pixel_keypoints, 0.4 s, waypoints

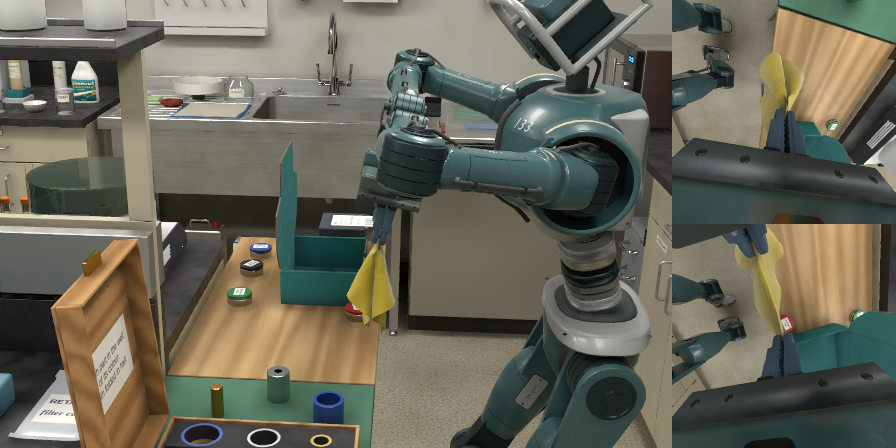R 84 -15 1680, -23 95 20, -97 -24 2, 3. L 78 22 1573, -20 87 45, -97 -23 2, 3. Base. Camera 760, 1 -94 -33

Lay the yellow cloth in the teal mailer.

R557398500549491500535486500 L557428500534515500549520500 B525433500
